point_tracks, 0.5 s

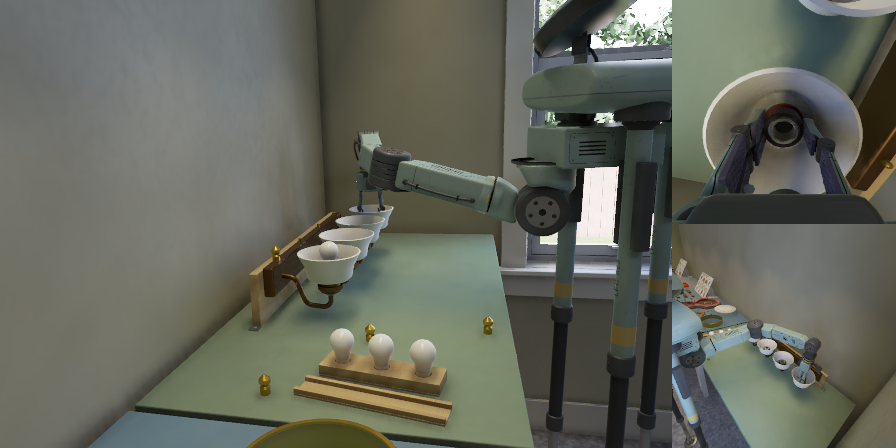R 113 -19 1658, 4 98 21, -100 5 -2, 46. Base. Camera 454, -5 -98 -21
0: (369.1, 180.0, 1.634)
1: (380.4, 216.7, 1.659)
2: (359.9, 217.6, 1.658)
base: (0.000, 0.000, 0.000)

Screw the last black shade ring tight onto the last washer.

0: (368.9, 180.3, 1.635)
1: (375.2, 218.7, 1.636)
2: (365.1, 216.1, 1.685)
